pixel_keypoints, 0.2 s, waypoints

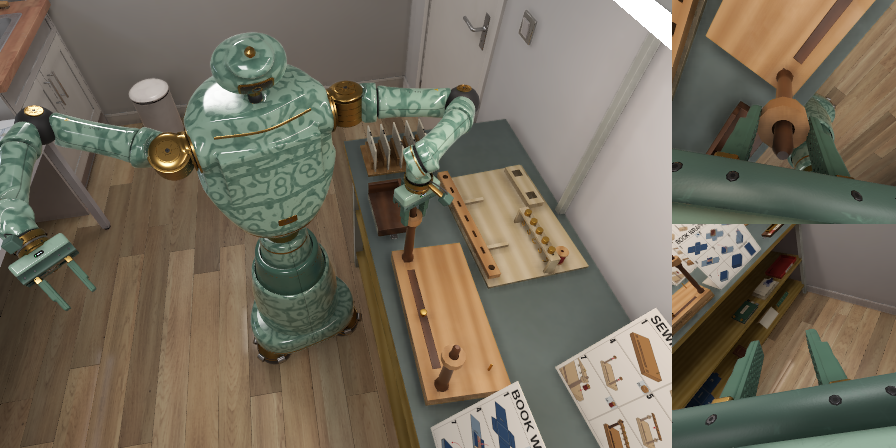R -527 146 909, 65 76 5, -67 60 -43, 46. L 206 -21 1187, 5 62 78, -85 44 -29, 47. Base. Camera 1173, -4 -62 -79

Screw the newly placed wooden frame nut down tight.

R203539500 L580442502565490508586487494 B500500500
